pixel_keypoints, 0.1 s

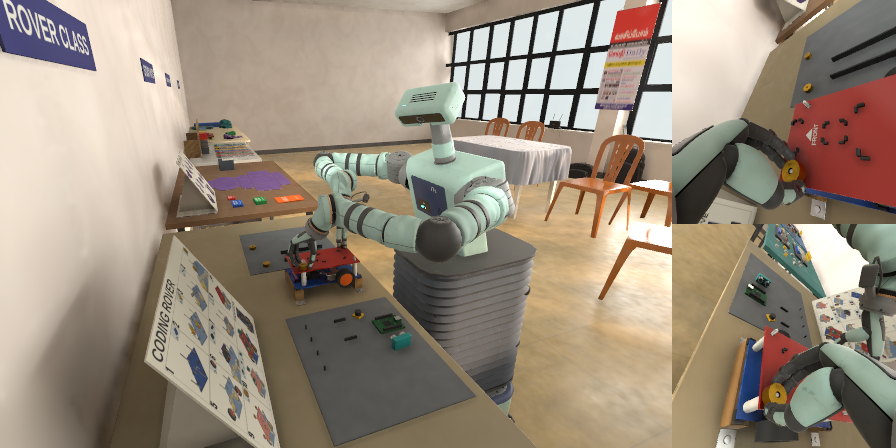R 23 61 1135, 2 93 36, -18 36 -92, 18, tips 12 25 104, 20 56 105, 5 56 104. L -90 111 997, 3 94 35, 91 13 -40, 23, tips 12 -23 104, 20 -58 105, 5 -59 105. Base. Camera 560, -1 -94 -35

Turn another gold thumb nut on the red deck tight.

R506474499508525491504529507t503511497i498494499m500494498 L465498500473556510461557491t501498500i500501500m500500500 B500500500
